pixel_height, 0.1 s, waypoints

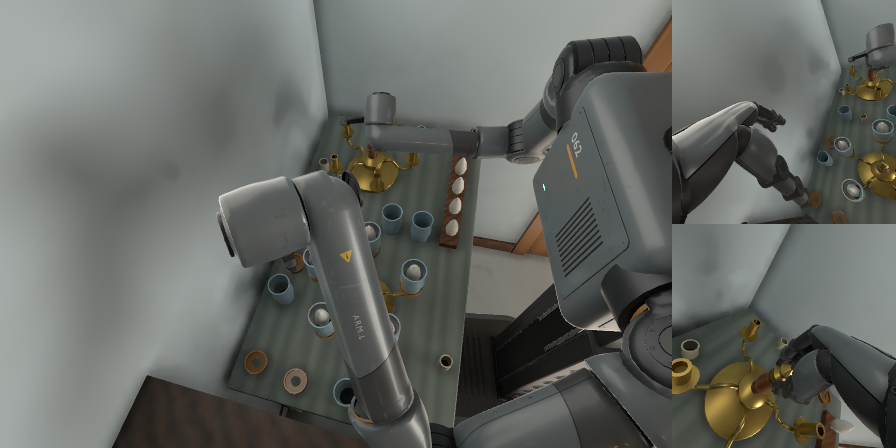R 40 840 806, 0 100 0, 5 0 100, 18, tips 16 29 124, 25 65 125, 6 61 124, -13 42 56. L -141 494 283, 0 100 1, 55 1 -83, 96, tips 17 13 122, 29 -106 123, 6 -107 125, -13 -40 67. Base. Camera 1018, -7 86 51, 100 8 0

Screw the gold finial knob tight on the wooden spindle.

R372134179500523499486t503517495i499490497m500494497r500501500 L270233523500501500500t500500500r500500500 B500500500
